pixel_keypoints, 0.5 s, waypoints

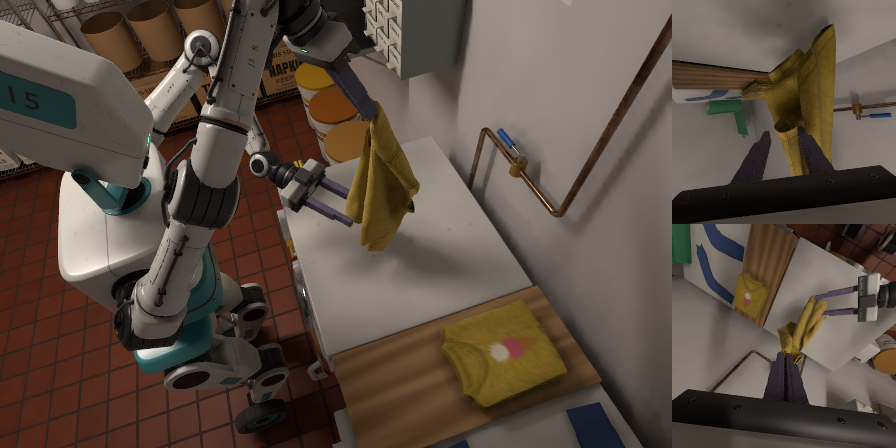R 53 -198 682, 55 49 68, -51 -45 74, 3. L 43 -28 929, 85 47 -24, 52 -73 43, 49. Base. Camera 947, -11 -57 -82

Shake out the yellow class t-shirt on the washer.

R491247500535330497525324502 L476444502521472492515485512 B500500500
